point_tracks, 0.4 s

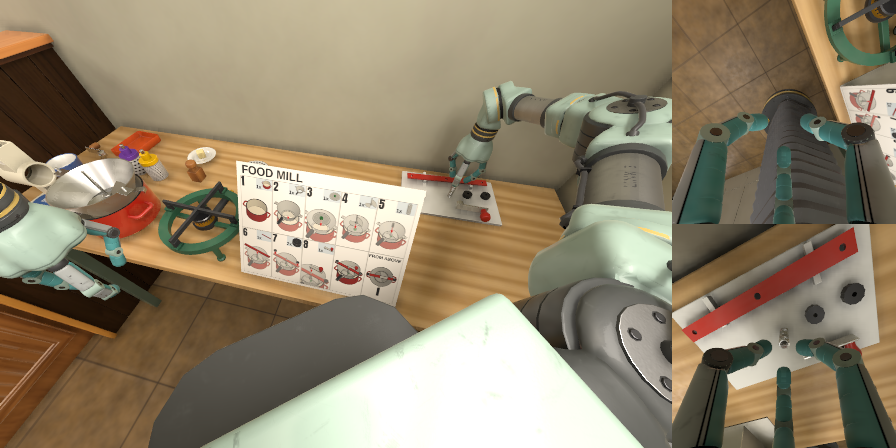R 392 -145 761, 0 62 79, 41 72 -56, 32, tips 0 -24 147, 21 12 147, -21 12 147. L -374 85 381, 0 61 79, 20 -77 60, 43, tips 0 30 146, 25 -15 146, -26 -15 147. Base. Head -24 52. Camera 604, 0 -61 -79
0: (475.4, 144.7, 0.666)
1: (452.1, 172.6, 0.775)
2: (463.6, 182.6, 0.746)
3: (0.000, -0.024, 0.147)
4: (0.021, 0.012, 0.147)
5: (-0.021, 0.012, 0.147)
10: (23.8, 232.3, 0.287)
11: (116.2, 258.8, 0.400)
12: (85.0, 294.7, 0.362)
13: (0.000, 0.030, 0.146)
14: (0.025, -0.015, 0.146)
15: (-0.026, -0.015, 0.147)
base: (0.000, 0.000, 0.000)
head: (-0.419, 0.906)

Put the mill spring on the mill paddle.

0: (472.3, 149.5, 0.681)
1: (450.2, 176.2, 0.790)
2: (461.4, 186.3, 0.761)
10: (23.6, 232.3, 0.287)
11: (116.1, 258.8, 0.400)
12: (85.0, 294.7, 0.363)
14: (0.026, -0.015, 0.146)
